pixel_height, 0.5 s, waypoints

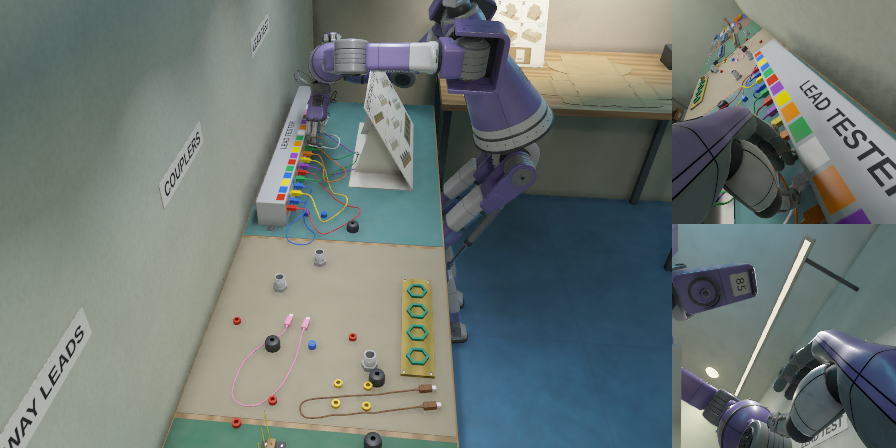R -6 702 1883, 4 -3 -100, 4 -100 4, 22, tips 15 28 124, 24 66 125, 6 65 125, -10 40 66. L -75 899 1651, 0 100 1, 11 0 99, 26, tips 14 -28 124, 26 -68 124, 9 -71 126, -10 -40 66. Base. Camera 966, 0 60 80, 100 1 0

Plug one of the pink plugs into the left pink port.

R335050264500500501501t500500500i500500500m500501500r500500501 L316126101499500500495t500500500i498503501m497506499r500500500 B500500500
